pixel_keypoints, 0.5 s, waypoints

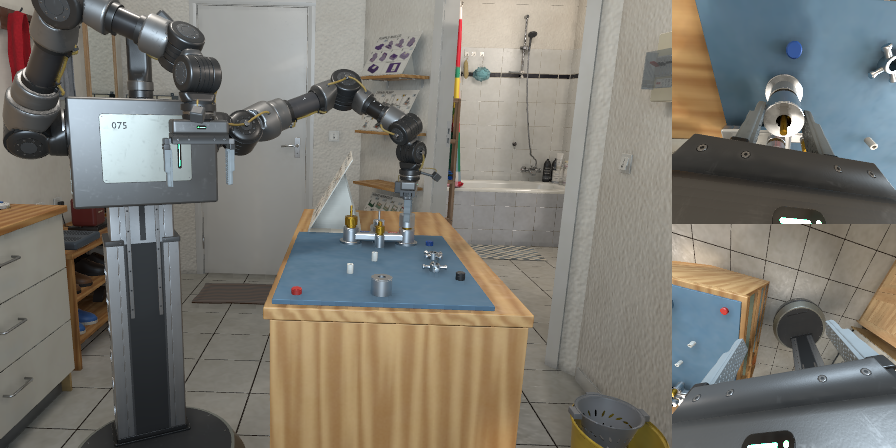R -278 -91 1090, -3 98 21, -90 7 -44, 110. L 229 -23 1707, -3 98 21, -21 20 -96, 49. Base. Camera 1292, 3 -98 -21

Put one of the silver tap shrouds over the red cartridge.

R363344500 L572438501569495504571490498 B500500500
